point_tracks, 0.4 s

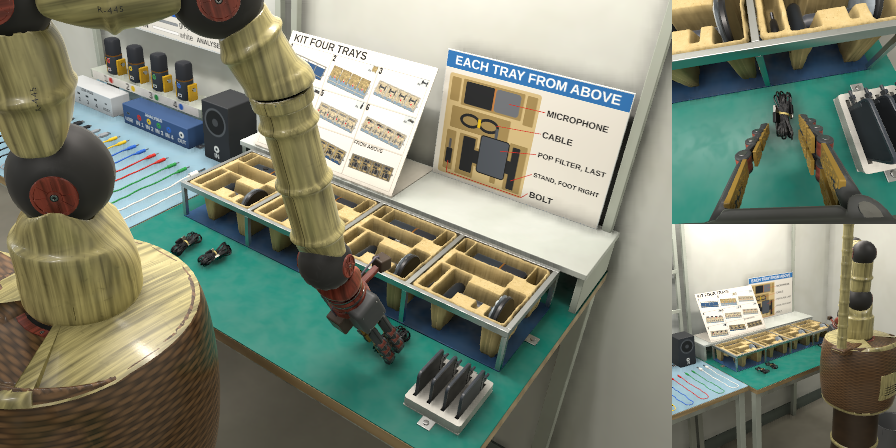R 78 211 1191, 34 56 76, 70 39 -60, 48. Base. Camera 825, 4 -85 -52
0: (357.6, 309.8, 1.100)
1: (364.6, 331.0, 1.212)
2: (392.5, 349.9, 1.171)
base: (0.000, 0.000, 0.000)

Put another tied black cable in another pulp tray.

0: (357.7, 310.8, 1.100)
1: (372.9, 337.3, 1.200)
2: (383.6, 344.6, 1.184)
